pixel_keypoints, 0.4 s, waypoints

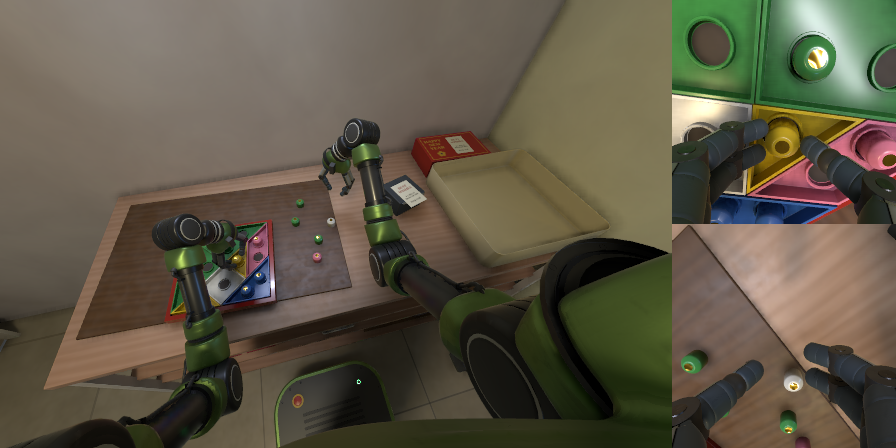R 2 -123 831, 0 60 80, 94 27 -20, 33, tips 0 -25 145, 12 24 147, -12 25 147. L -310 104 745, 0 60 80, 52 -68 51, 27, tips 0 22 146, 12 -21 147, -12 -22 147. Base. Camera 714, 0 -60 -80

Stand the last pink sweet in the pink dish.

R497417474488454478506461475t500500500i500499500m500500500 L378503455401528465387549456t500503500i500496500m500498500 B500500500
